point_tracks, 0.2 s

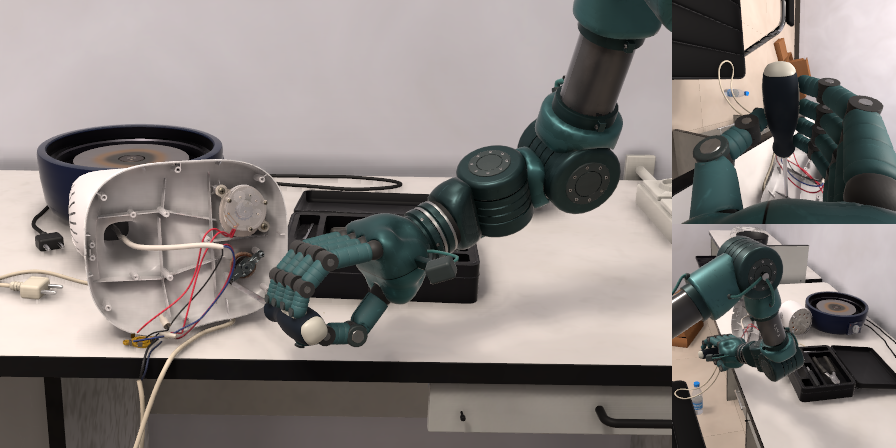R -35 88 1042, -82 50 -28, -40 -85 -33, 24, tips 0 -24 145, 35 18 146, 12 19 145, -12 18 146, -35 16 146. Camera 510, 2 -94 -33
0: (397.2, 251.0, 1.076)
1: (308.6, 330.5, 1.049)
2: (290.2, 293.7, 1.035)
3: (0.000, -0.024, 0.145)
4: (0.035, 0.018, 0.146)
5: (0.012, 0.019, 0.145)
6: (-0.012, 0.018, 0.146)
7: (-0.035, 0.016, 0.146)

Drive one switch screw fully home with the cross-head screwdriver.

0: (387.8, 234.0, 1.068)
1: (306.4, 321.3, 1.046)
2: (290.3, 299.6, 1.035)
3: (0.000, 0.004, 0.133)
4: (0.035, 0.006, 0.142)
5: (0.012, 0.005, 0.140)
6: (-0.012, 0.008, 0.143)
7: (-0.035, 0.007, 0.143)
